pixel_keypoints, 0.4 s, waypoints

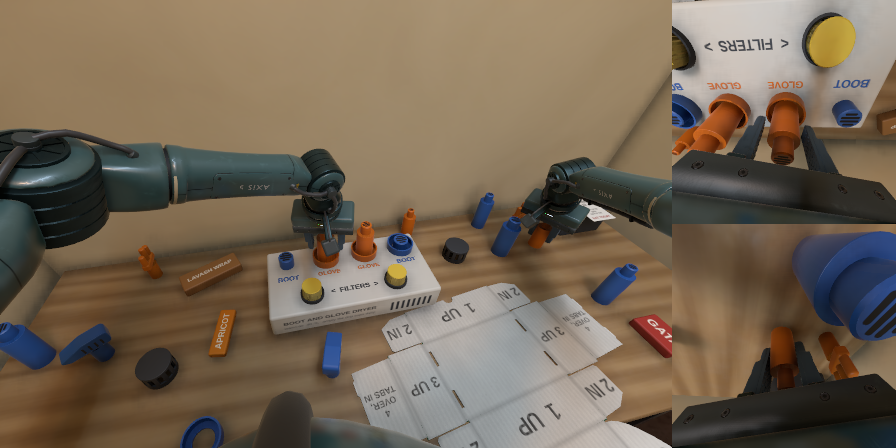R 515 24 727, 27 56 78, -66 -49 58, 30. L -22 40 614, 1 55 84, -100 -4 4, 51. Base. Head -8 41. Camera 541, 0 -76 -66

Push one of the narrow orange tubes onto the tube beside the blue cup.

R732436349721495379698483372 L473427404459490419496490423 B500500500
